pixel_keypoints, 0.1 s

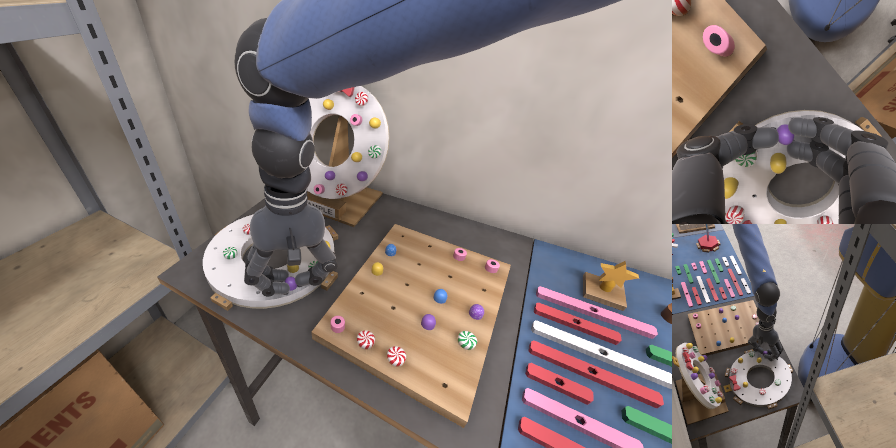R -79 108 567, -5 78 63, -99 7 -16, 9, tips 0 -18 158, 15 14 158, -15 15 159. Base. Camera 1263, -1 -78 -62

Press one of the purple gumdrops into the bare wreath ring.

R453523516461595512450598514t500516492i500488495m500488494 B500500500
